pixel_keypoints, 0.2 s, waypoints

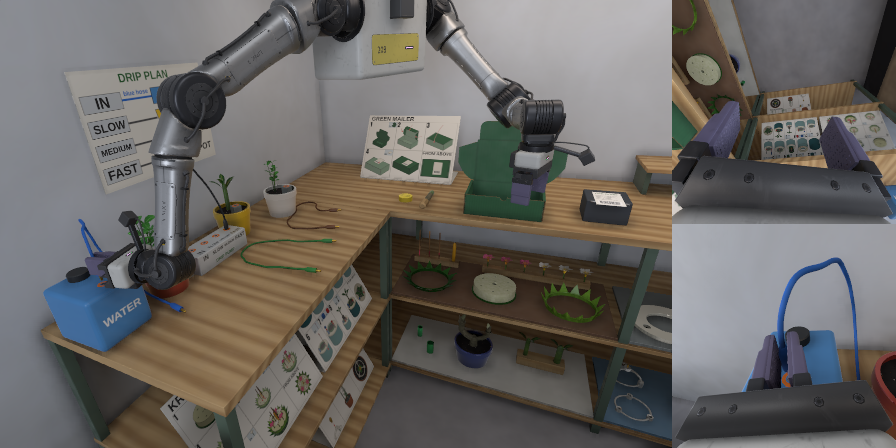R -500 83 791, -98 -3 21, 20 -42 88, 11. L 455 -74 889, 6 91 41, -70 34 -63, 94. Camera 551, -6 -91 -41

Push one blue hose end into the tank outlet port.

R312566501259565508266558495 L698376500681462500699442500
